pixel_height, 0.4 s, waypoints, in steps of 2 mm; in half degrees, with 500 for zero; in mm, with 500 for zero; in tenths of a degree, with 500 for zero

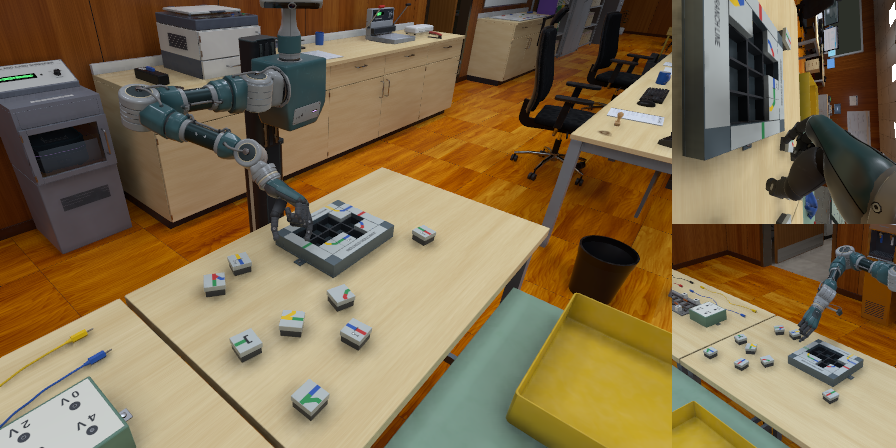R -87 581 877, 1 79 -61, 100 -2 0, 40, tips 15 9 125, 15 84 126, 6 44 74, -10 40 66, -22 39 59. Base. Camera 1515, 2 53 85, 100 -4 0

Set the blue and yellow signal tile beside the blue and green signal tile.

R267237467502552500501t500500500i500500500m500500500r500500500l500500499 B500500500
